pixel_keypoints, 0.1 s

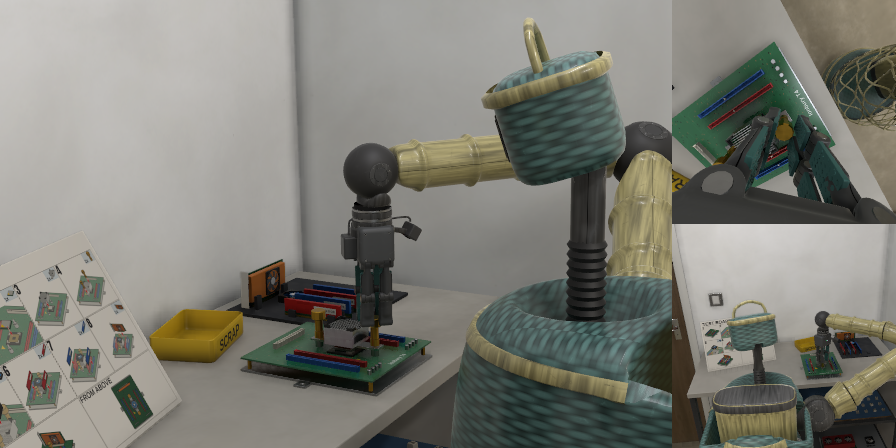R 62 141 1803, 3 97 22, 17 21 -96, 22. Base. Camera 642, -3 -97 -22

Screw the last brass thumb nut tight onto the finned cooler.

R535521500539625499534635502 B500500500
